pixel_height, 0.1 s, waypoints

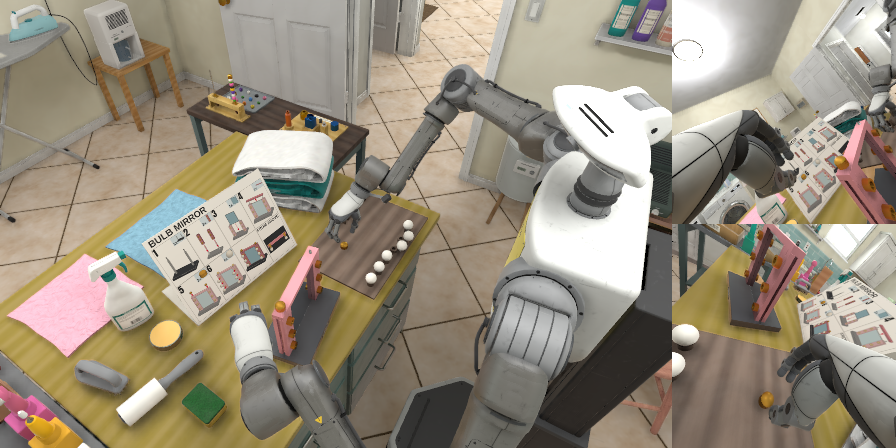R 21 1046 954, 1 100 -1, -87 0 -50, 44, tips 14 21 134, 25 80 136, 6 81 136, -11 43 71. L -178 807 479, -23 77 60, 28 64 -71, 14, tips 16 -35 134, 25 -66 136, 7 -66 135, -11 -44 72. Base. Camera 1120, 0 72 69, 100 1 0

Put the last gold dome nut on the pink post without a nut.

R343233071501500500501t500500500i500501500r500500499 L253324314500500500501t500500500i500500499m500500500r500499500 B500501500
